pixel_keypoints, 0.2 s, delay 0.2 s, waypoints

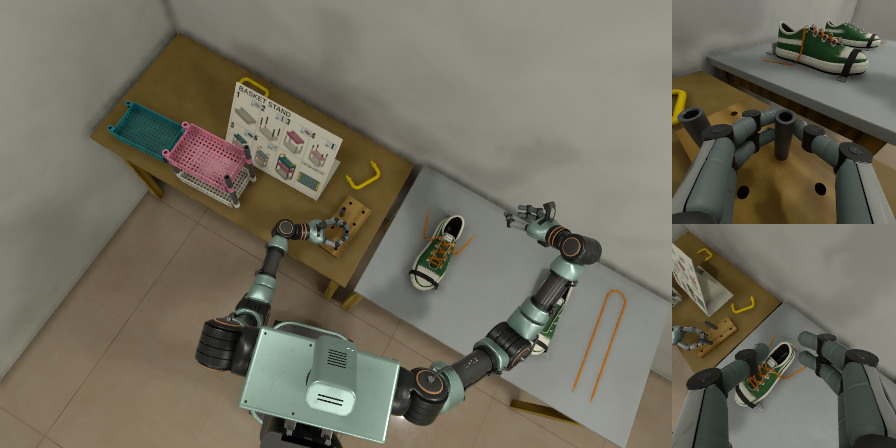R 524 -30 1279, -33 -39 86, 94 -22 26, 30, tips 0 -24 145, 12 23 147, -12 23 147. L 34 31 1590, 91 3 41, 9 96 -27, 12, tips 0 16 144, 12 -13 146, -12 -15 146. Base. Camera 1607, 9 -28 -96

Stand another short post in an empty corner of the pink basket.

R707508500669486499685480501t500500501i500500500m500500500 L470490454503493458502484456t500472484i500522489m500523489 B500499500
